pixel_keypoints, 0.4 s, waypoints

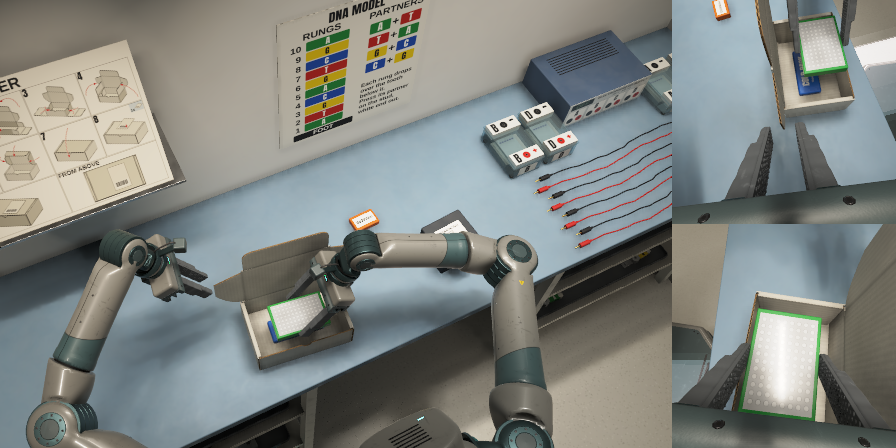R -84 206 1703, -54 58 61, -34 -81 48, 85. L -292 133 1626, 43 32 85, 34 81 -48, 30. Base. Camera 1685, 5 -52 -85

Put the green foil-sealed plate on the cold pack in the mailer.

R487596529467660532454605526 L333567500 B500500500
